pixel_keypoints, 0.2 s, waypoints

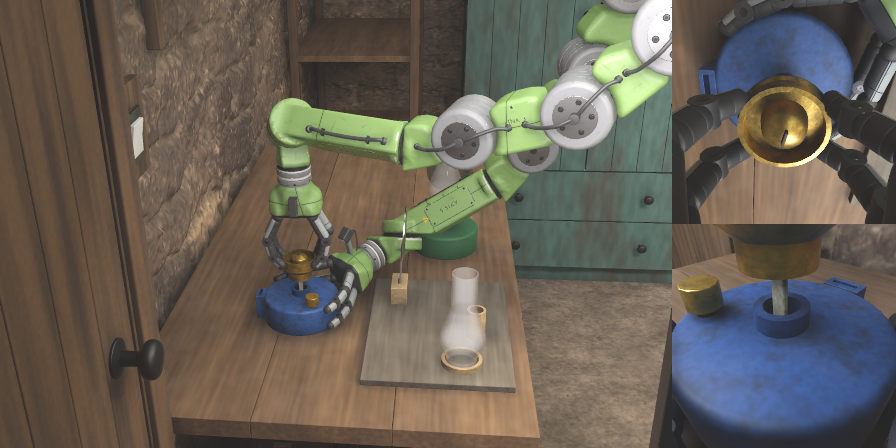R -56 143 1561, -75 48 -46, -63 -32 71, 126, tips 18 -76 145, 18 74 146, -18 73 147, -18 -74 146. L -67 61 1513, 3 90 43, 100 0 -7, 44, tips 19 30 146, 18 -30 146, -18 -29 146, -18 30 146. Base. Camera 825, -3 -90 -43

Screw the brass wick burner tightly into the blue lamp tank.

R516565500492634502447592499t499521506i501458507m501463506r500546506 L459469504476558505449558504t500487496i500520494m500520494r500480494 B500500500
